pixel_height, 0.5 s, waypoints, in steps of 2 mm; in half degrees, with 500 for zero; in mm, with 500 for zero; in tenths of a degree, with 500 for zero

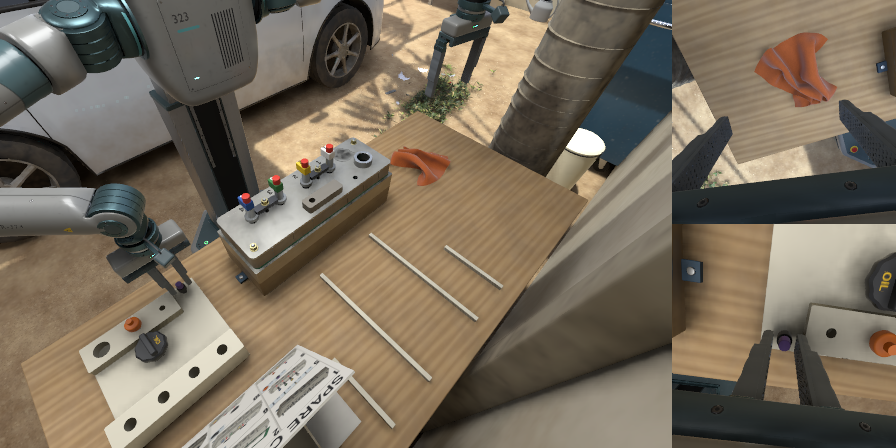R -351 657 330, 0 100 0, -72 0 -70, 26. L 315 442 828, 0 100 0, -83 0 -56, 128. Base. Camera 1482, 1 79 61, 100 -1 0

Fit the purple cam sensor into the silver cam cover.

R177283412500499500474 L447083520500500500500 B500500500
